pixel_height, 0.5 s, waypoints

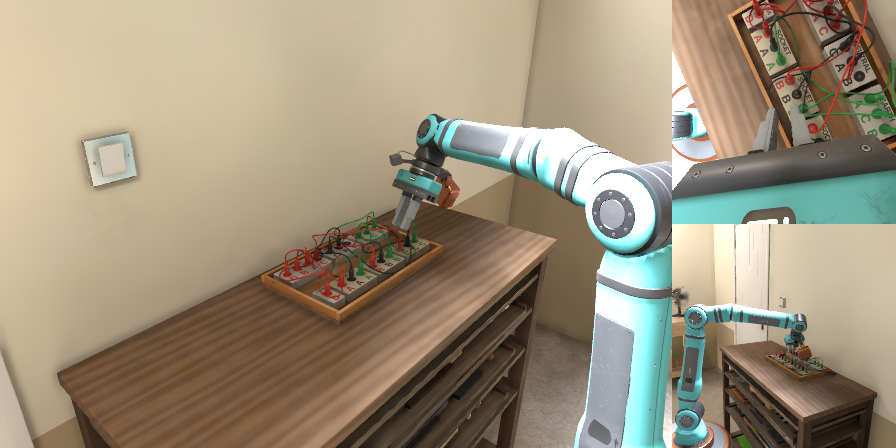R 151 494 1105, -39 88 -27, -58 0 82, 18. Base. Camera 632, -1 41 91, 100 1 0

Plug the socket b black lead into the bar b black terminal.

R402210156513405492500 B500500500
